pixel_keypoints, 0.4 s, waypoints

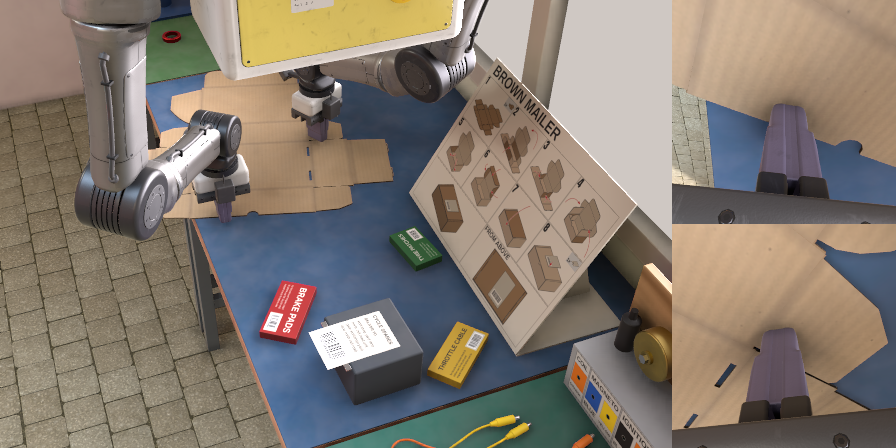R -37 -186 1793, 0 75 66, 65 -50 58, 0. L -205 -23 1609, 0 75 66, 94 -22 25, 0. Base. Camera 1916, 0 -75 -66

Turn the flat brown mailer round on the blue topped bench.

R460276515458356512465347516 L405415491414491492404497490 B500500500
